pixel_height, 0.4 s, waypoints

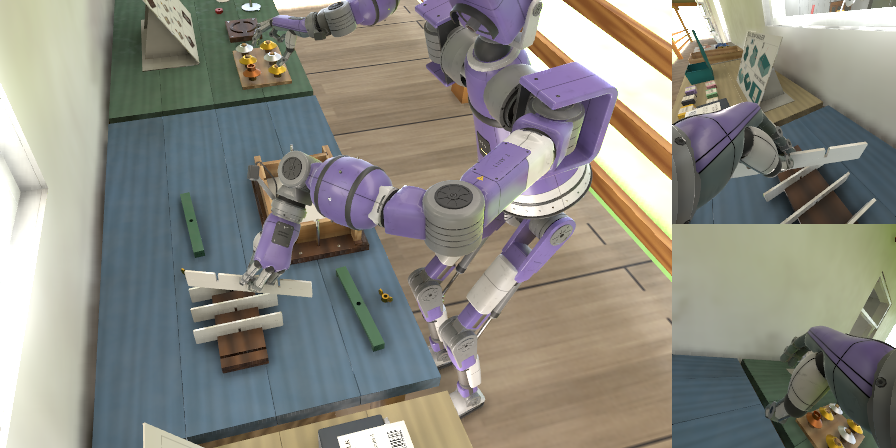R -185 723 1438, -56 83 2, -75 -52 41, 67, tips 15 6 124, 23 88 125, 6 88 125, -10 40 66. L -165 807 705, -47 88 -2, -3 0 100, 0, tips 15 -38 124, 24 -51 126, 6 -54 125, -10 -40 60. Base. Camera 946, 0 69 73, 100 0 0

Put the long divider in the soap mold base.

R268051223500500500501t500500500i500500500m500500500r500500500 L273217152500557500500t501488496i499507497m500505497r500499499 B500500500
